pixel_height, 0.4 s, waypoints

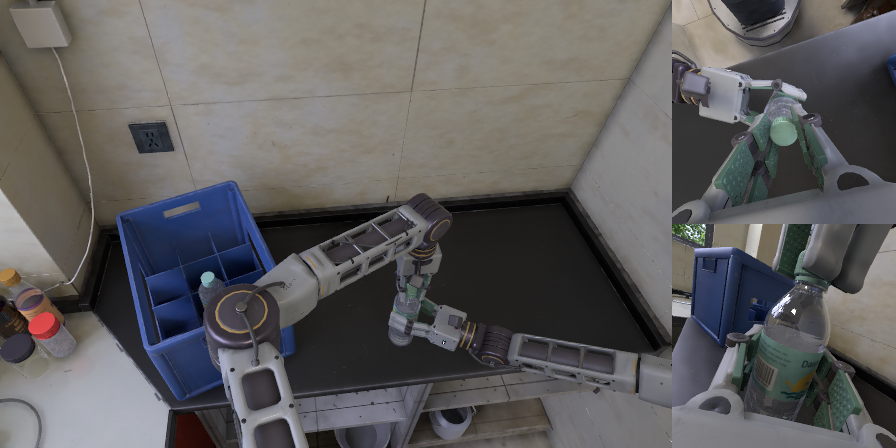R 170 958 580, -91 -1 41, 41 1 91, 55. L 180 863 577, 1 100 -1, -99 1 -12, 27. Camera 1088, 1 75 67, 100 -1 0

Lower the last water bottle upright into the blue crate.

R401308129501498499531 L410287225500502500474
